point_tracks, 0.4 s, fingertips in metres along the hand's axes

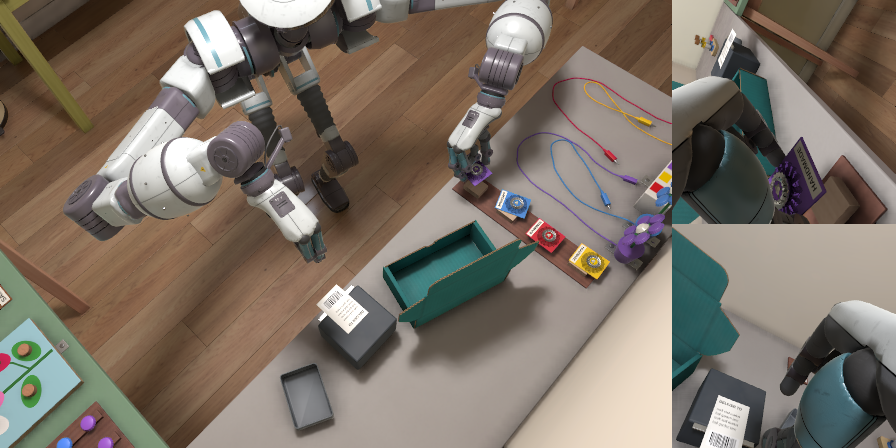R -56 46 1190, 17 55 81, 59 60 -54, 22, tips 21 29 153, 22 87 155, 9 54 94. L 342 -140 1473, 32 70 64, 79 -57 23, 34, tips 22 -19 153, 22 -93 154, 8 -54 84. Base. Camera 2274, -6 -44 -90
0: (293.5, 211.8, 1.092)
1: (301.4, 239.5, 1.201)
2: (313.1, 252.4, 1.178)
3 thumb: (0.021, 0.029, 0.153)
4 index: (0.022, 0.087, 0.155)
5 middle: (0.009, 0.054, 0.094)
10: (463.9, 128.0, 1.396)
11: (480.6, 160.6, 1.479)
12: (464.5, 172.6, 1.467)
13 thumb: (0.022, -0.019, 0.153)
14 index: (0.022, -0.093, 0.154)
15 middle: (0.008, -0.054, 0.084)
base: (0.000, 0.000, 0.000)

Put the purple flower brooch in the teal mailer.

0: (293.7, 212.4, 1.092)
1: (301.6, 240.0, 1.201)
2: (313.3, 252.9, 1.178)
3 thumb: (0.021, 0.028, 0.153)
4 index: (0.022, 0.088, 0.155)
5 middle: (0.009, 0.055, 0.093)
10: (463.3, 150.8, 1.339)
11: (475.0, 184.1, 1.427)
12: (461.9, 192.5, 1.420)
13 thumb: (0.022, -0.025, 0.152)
14 index: (0.022, -0.088, 0.154)
